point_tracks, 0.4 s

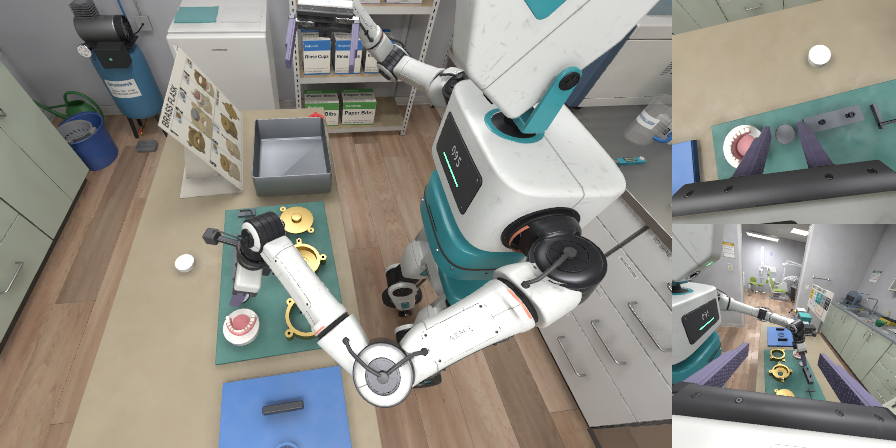R -35 -357 676, -7 95 -30, -100 -8 0, 128. L -236 159 732, -41 56 72, -6 -80 60, 48. Base. Camera 1615, 4 -60 -80
0: (323.7, 20.9, 0.712)
1: (352.5, 64.4, 0.677)
2: (285.8, 59.0, 0.676)
10: (246.7, 266.2, 0.646)
11: (238.3, 276.4, 0.753)
12: (234.4, 303.0, 0.712)
base: (0.000, 0.000, 0.000)

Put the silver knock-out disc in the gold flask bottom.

0: (323.8, 20.9, 0.712)
1: (352.5, 64.4, 0.677)
2: (285.8, 59.0, 0.676)
10: (248.5, 270.4, 0.661)
11: (239.9, 280.3, 0.766)
12: (236.3, 305.4, 0.727)
